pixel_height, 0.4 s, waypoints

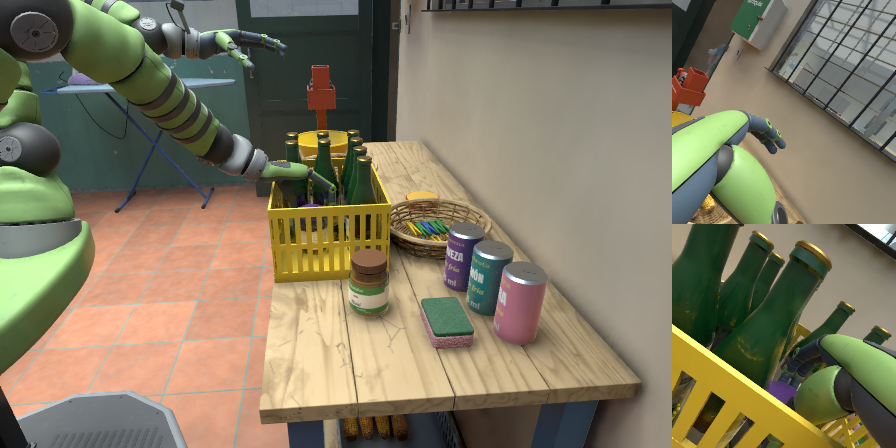R -68 397 861, 33 94 6, 92 -33 19, 62, tips 14 3 146, 23 80 144, 6 80 144. L -158 88 1038, 88 35 -32, -39 15 -91, 118, tips 15 27 141, 23 -110 144, 6 -110 144. Camera 485, -1 44 90, 100 2 0

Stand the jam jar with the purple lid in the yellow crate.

R308216087500500500501t500499500i500501500m500501500 L265057397500500500500
